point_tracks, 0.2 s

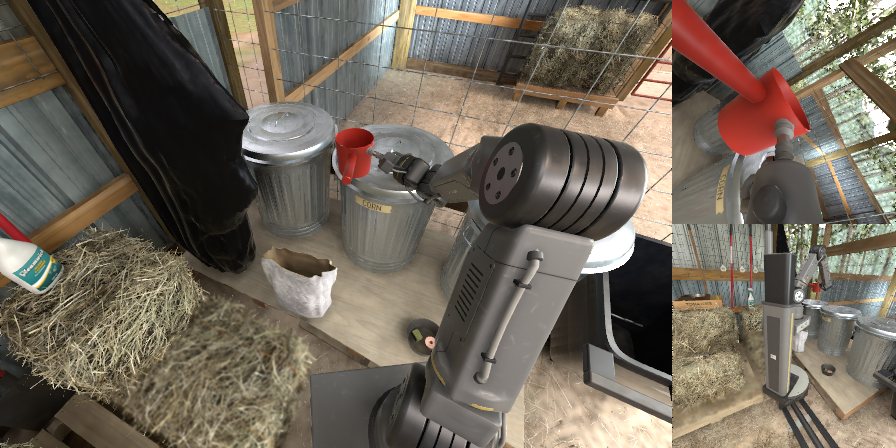R 82 -186 712, -72 -52 47, 22 -80 -56, 0. Base. Head -6 48. Camera 1362, 0 -67 -74
0: (407.4, 169.9, 0.657)
1: (366.5, 152.9, 0.718)
2: (368.7, 145.4, 0.707)
base: (0.000, 0.000, 0.000)
head: (-0.101, 0.840)

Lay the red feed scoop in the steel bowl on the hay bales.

0: (407.2, 169.6, 0.657)
1: (366.3, 152.7, 0.719)
2: (368.5, 145.2, 0.707)
base: (0.001, 0.000, 0.042)
